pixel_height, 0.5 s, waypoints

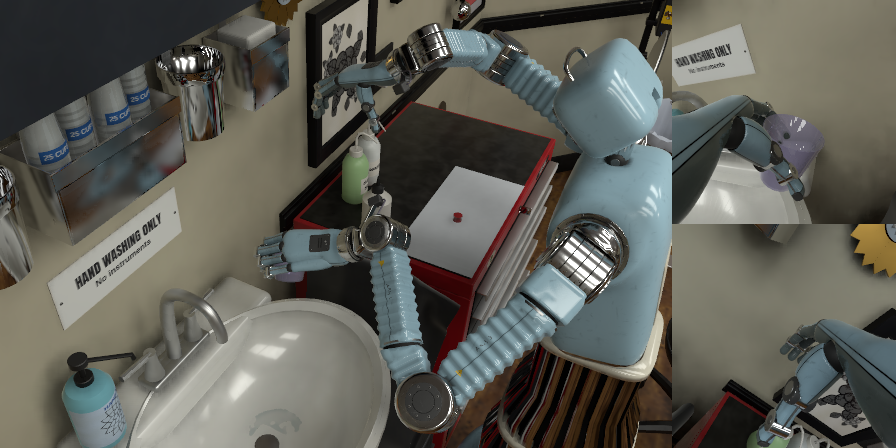R 30 677 1204, 0 100 0, -87 0 49, 108, tips 16 23 126, 25 155 127, 7 155 127, -11 156 122, -28 156 103. L -77 873 984, -8 89 45, 100 9 -1, 71, tips 16 -44 128, 25 -132 127, 6 -131 127, -11 -127 122, -28 -128 107. Camera 988, 1 62 78, 100 -1 0

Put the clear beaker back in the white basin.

R346117311500500500500 L272256109527438503485t500493501i499508500m500505500r500501500l500500500
